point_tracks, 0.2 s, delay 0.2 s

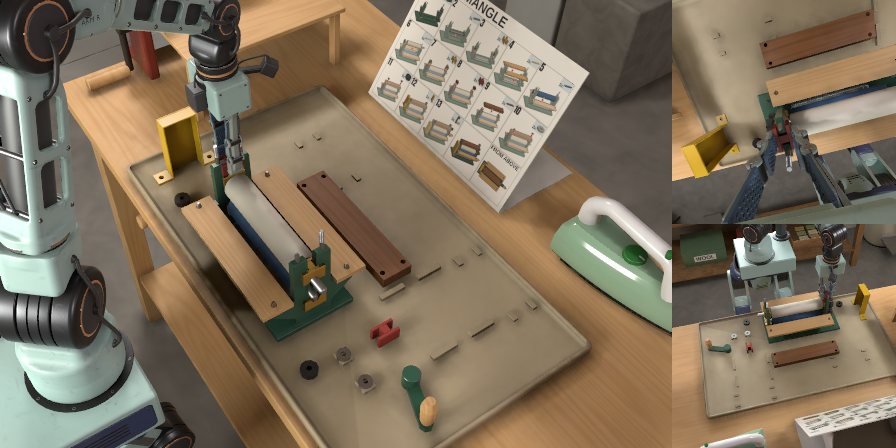R -179 -114 1345, 0 66 75, 56 62 -55, 25. Base. Camera 1112, 0 -66 -75
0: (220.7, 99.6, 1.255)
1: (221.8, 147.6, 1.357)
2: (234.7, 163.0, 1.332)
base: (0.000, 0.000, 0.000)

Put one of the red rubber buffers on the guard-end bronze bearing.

0: (220.9, 101.6, 1.257)
1: (220.3, 147.2, 1.363)
2: (236.7, 166.8, 1.332)
